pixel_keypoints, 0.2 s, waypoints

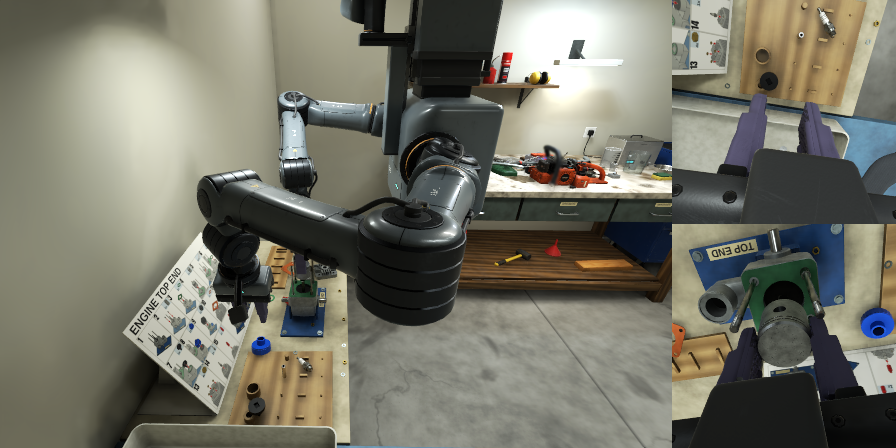R -101 123 1005, 1 89 46, -1 46 -89, 42. L -165 179 669, 0 74 67, 100 1 -2, 30. Base. Camera 772, 0 -89 -46

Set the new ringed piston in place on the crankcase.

R463511504467556499464571508 L406575500
